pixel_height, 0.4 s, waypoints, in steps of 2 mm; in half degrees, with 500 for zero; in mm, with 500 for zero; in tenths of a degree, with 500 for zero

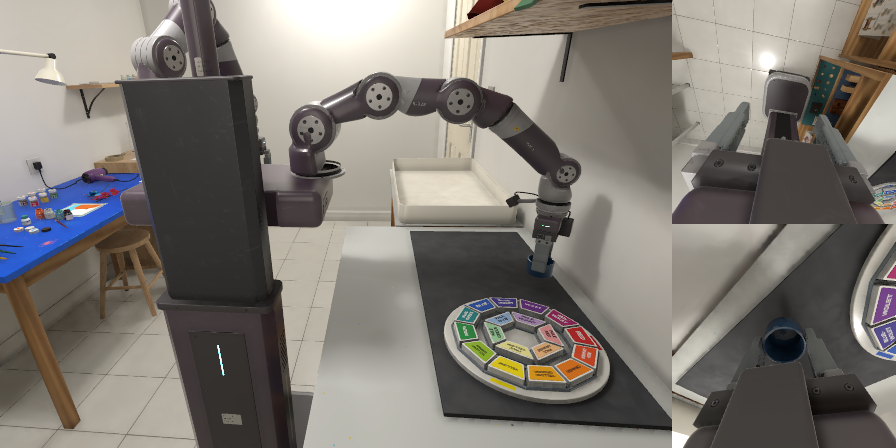R 478 448 811, -1 100 1, -59 0 -81, 57. L -280 319 1198, 0 100 0, 99 0 -11, 94. Base. Camera 1342, -1 38 92, 100 4 0

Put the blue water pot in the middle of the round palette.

R533282457500500500490 L252175511 B500500500
